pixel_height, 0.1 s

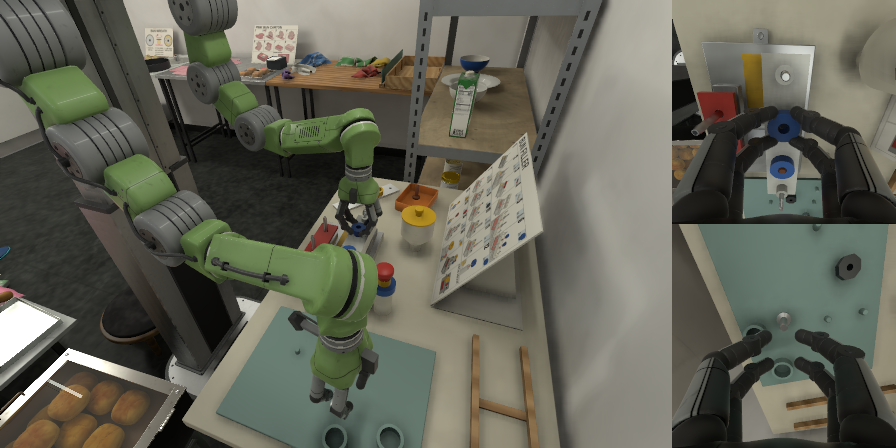R -11 539 257, 0 100 0, 53 0 85, 25, tips 18 -20 147, 18 20 147, -18 20 146, -18 -20 146. L 33 529 656, 0 100 0, 94 0 -35, 12, tips 19 14 145, 18 -14 145, -18 -14 145, -18 13 146. Camera 633, -3 62 79, 100 5 0

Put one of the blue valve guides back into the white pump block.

R344387095500500500501t500500499i500500500m500500500r500500500 L358229095500500500488t500492496i502513495m502512495r502486494
